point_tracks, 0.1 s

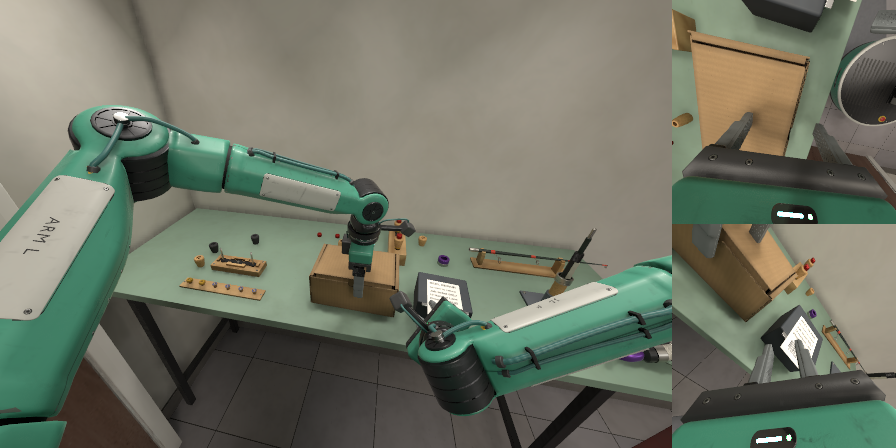R 191 186 529, 20 0 98, 57 -82 -12, 32. L 60 126 614, 1 82 58, -20 57 -80, 90. Base. Camera 532, 1 -86 -51
0: (439.0, 338.6, 0.411)
1: (419.8, 322.4, 0.532)
2: (435.0, 303.1, 0.526)
10: (362.5, 236.0, 0.545)
11: (356.9, 293.2, 0.570)
12: (362.4, 259.8, 0.658)
base: (0.000, 0.000, 0.000)

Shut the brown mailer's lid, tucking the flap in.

0: (445.0, 344.8, 0.406)
1: (426.9, 329.8, 0.525)
2: (439.0, 307.0, 0.521)
10: (362.3, 238.3, 0.549)
11: (356.7, 295.1, 0.574)
12: (362.1, 261.8, 0.662)
